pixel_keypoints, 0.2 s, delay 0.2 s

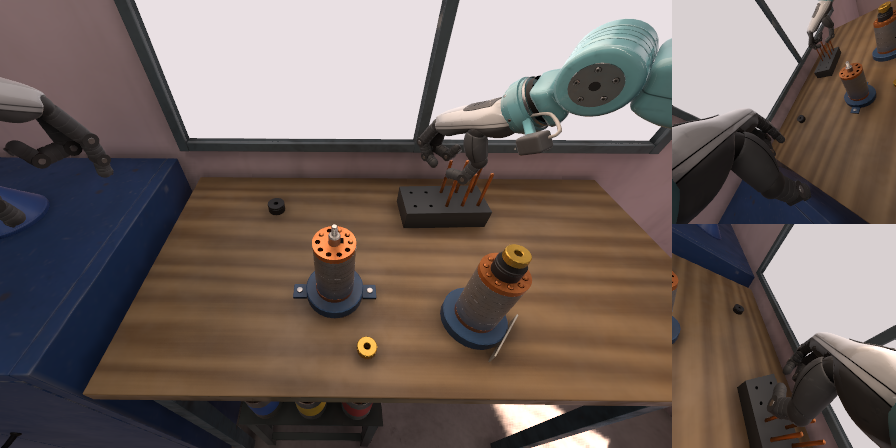R 170 -83 474, -6 64 77, -64 -62 46, 8, tips 17 30 106, 18 64 108, 6 44 74. L -283 -37 300, 0 69 72, -52 62 -59, 48, tips 15 -3 124, 15 -90 125, 6 -44 74. Base. Head 1 46. Camera 1268, 0 -69 -72

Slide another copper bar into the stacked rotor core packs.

R652322577626425567614416558t500499500i500500500m500500500 L127253504185475498260418506t500501500i500500500m500500499 B500500500
